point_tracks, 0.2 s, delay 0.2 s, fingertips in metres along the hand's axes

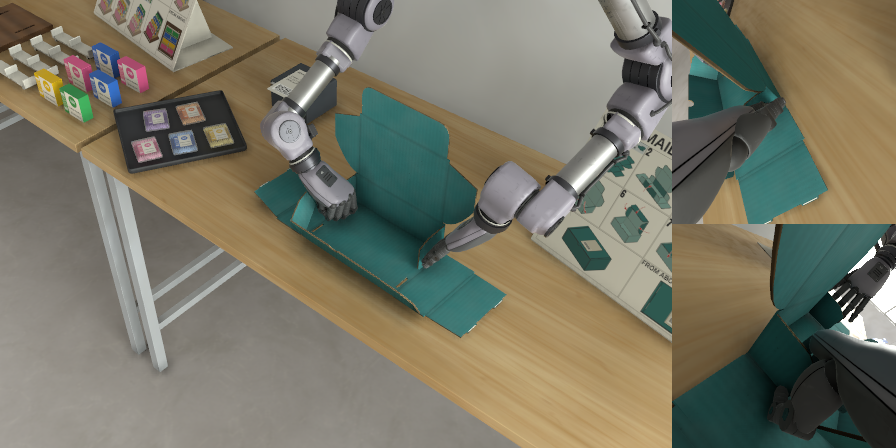R 0 -13 1652, 0 74 67, 88 32 -35, 0, tips 21 35 106, 21 47 106, 5 45 63, -12 43 56, -28 40 51. L 267 85 1462, 26 85 46, 72 14 -68, 29, tips 56 -104 74, 30 -143 97, 5 -152 104, -20 -144 97, -45 -123 84. Base. Camera 1915, 0 -74 -67
0: (334.9, 171.4, 1.571)
1: (330.6, 215.2, 1.655)
2: (339.0, 218.3, 1.648)
3 thumb: (0.021, 0.035, 0.106)
4 index: (0.021, 0.047, 0.106)
5 middle: (0.005, 0.045, 0.063)
6 ring: (-0.012, 0.043, 0.056)
7 little: (-0.028, 0.040, 0.051)
10: (468.3, 213.8, 1.407)
11: (491.7, 271.9, 1.446)
12: (469.4, 267.0, 1.479)
13 thumb: (0.056, -0.104, 0.074)
14 index: (0.030, -0.143, 0.097)
15 middle: (0.005, -0.152, 0.104)
16 ring: (-0.020, -0.144, 0.097)
17 little: (-0.045, -0.123, 0.084)
base: (0.000, 0.000, 0.000)

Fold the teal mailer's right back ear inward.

0: (335.1, 174.3, 1.578)
1: (330.7, 218.0, 1.662)
2: (339.1, 221.1, 1.655)
3 thumb: (0.018, 0.046, 0.103)
4 index: (0.020, 0.040, 0.103)
5 middle: (0.005, 0.044, 0.063)
7 little: (-0.027, 0.040, 0.051)
10: (444.3, 212.3, 1.409)
11: (462.0, 274.7, 1.440)
12: (444.5, 266.3, 1.480)
14 index: (0.030, -0.143, 0.098)
15 middle: (0.005, -0.154, 0.100)
16 ring: (-0.020, -0.144, 0.098)
17 little: (-0.044, -0.124, 0.084)
